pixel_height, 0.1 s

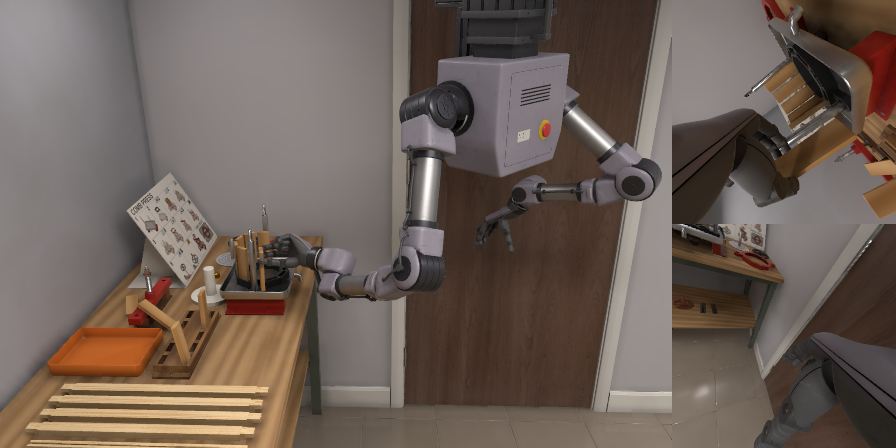R 488 725 1662, -4 99 -15, -67 9 74, 96, tips 15 -12 123, 26 105 124, 5 106 125, -16 106 122, -40 102 103. L -217 631 1404, -98 -2 -18, 18 5 -98, 30, tips 14 -23 124, 22 -68 125, 5 -68 125, -12 -42 56, -28 -40 52. Base. Camera 815, -1 36 93, 100 3 0

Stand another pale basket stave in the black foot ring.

R494244090500500500500t500500500r500500500 L270247191498496502485t503470489i499517495m500516494r500501500l500500500
